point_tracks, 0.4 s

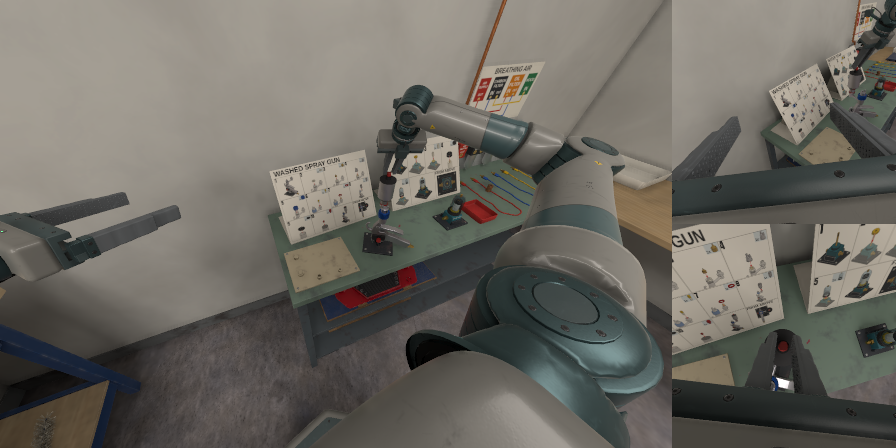R 184 -185 766, 1 34 94, 100 1 -1, 21. L -347 -31 404, 36 -40 84, 93 20 -30, 128. Camera 689, 0 -73 -68
0: (397.8, 145.5, 0.653)
1: (382.8, 168.7, 0.766)
2: (394.8, 168.8, 0.765)
10: (46.9, 235.6, 0.303)
11: (172.2, 213.4, 0.382)
12: (116.5, 198.5, 0.426)

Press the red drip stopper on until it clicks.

0: (398.1, 143.1, 0.647)
1: (382.9, 166.8, 0.760)
2: (395.0, 166.8, 0.760)
10: (47.1, 235.7, 0.303)
11: (172.2, 213.5, 0.382)
12: (116.5, 198.6, 0.426)
